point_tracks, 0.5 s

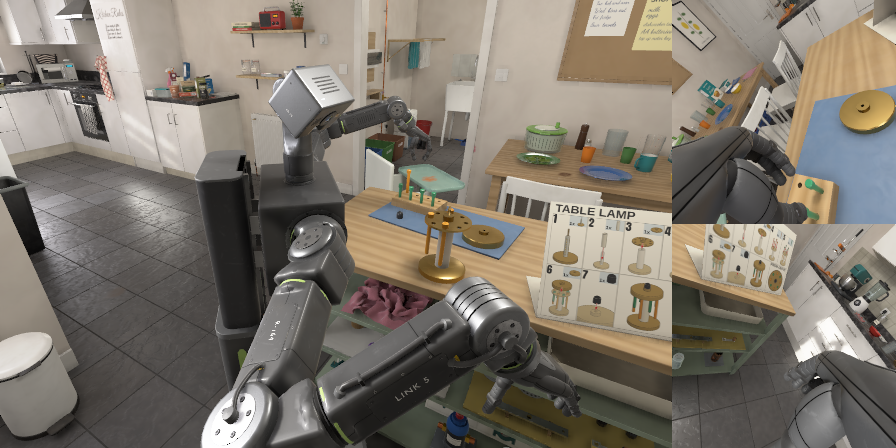R 257 244 510, 1 89 46, 99 -8 14, 81, tips 13 -10 103, 18 89 104, 3 90 105, -11 90 102, -24 88 86. L 304 -243 1350, 1 90 44, -99 7 -12, 25, tips 12 -20 105, 20 -58 106, 6 -58 106, -9 -34 55, -18 -33 50. Base. Camera 1476, -1 -89 -45
0: (543.1, 334.9, 0.456)
1: (487.6, 406.1, 0.503)
2: (554.7, 395.3, 0.517)
3: (0.013, -0.010, 0.103)
4: (0.018, 0.089, 0.104)
5: (0.003, 0.090, 0.105)
6: (-0.011, 0.090, 0.102)
7: (-0.024, 0.088, 0.086)
10: (421.6, 122.6, 1.297)
11: (412.5, 156.5, 1.347)
12: (424.5, 155.9, 1.353)
13: (0.012, -0.020, 0.105)
14: (0.020, -0.058, 0.106)
15: (0.006, -0.058, 0.106)
16: (-0.009, -0.034, 0.055)
17: (-0.018, -0.033, 0.050)
base: (0.000, 0.000, 0.000)

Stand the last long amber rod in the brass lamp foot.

0: (543.1, 334.9, 0.456)
1: (487.7, 406.1, 0.504)
2: (554.8, 395.3, 0.517)
10: (413.7, 125.6, 1.437)
11: (406.6, 156.5, 1.482)
12: (415.5, 154.9, 1.501)
15: (0.006, -0.057, 0.106)
16: (-0.009, -0.034, 0.054)
17: (-0.018, -0.033, 0.049)
